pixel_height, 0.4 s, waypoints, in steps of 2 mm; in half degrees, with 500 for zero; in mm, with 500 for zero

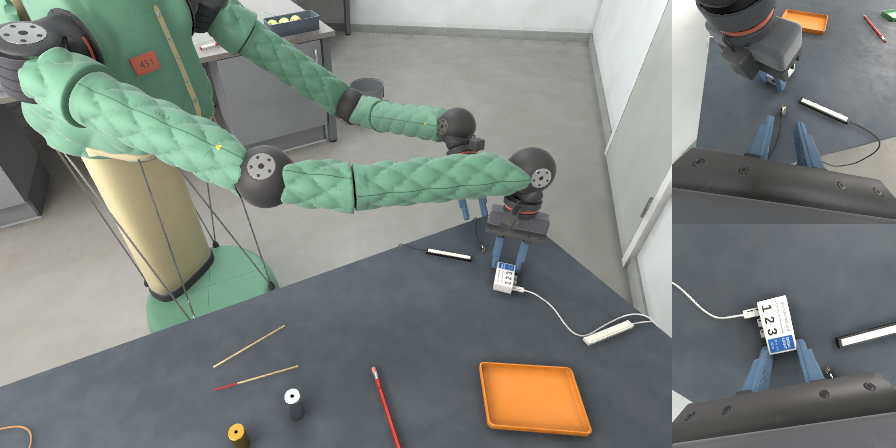R 315 676 625, -10 96 -24, -93 0 38, 34. L 272 631 744, 11 63 -77, -99 16 -2, 29. Camera 1471, -5 65 76, 100 7 0

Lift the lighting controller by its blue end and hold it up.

R505255413501493500490 L474212420
